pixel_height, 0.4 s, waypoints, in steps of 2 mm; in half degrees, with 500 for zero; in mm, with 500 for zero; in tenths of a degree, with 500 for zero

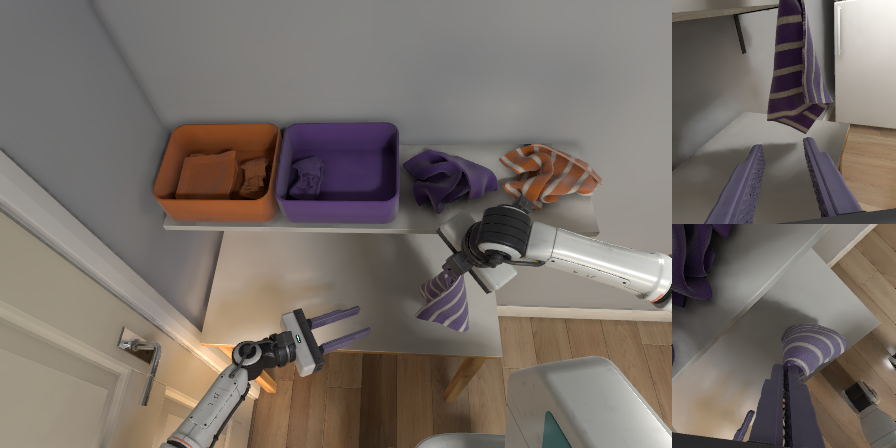R 153 800 372, -11 96 26, 57 27 -78, 3. L -32 987 333, 86 31 39, 41 0 -91, 43. Base. Camera 1923, -7 86 51, 100 8 0

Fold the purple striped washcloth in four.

R451266562500500500502 L376319463499509502497 B500500500
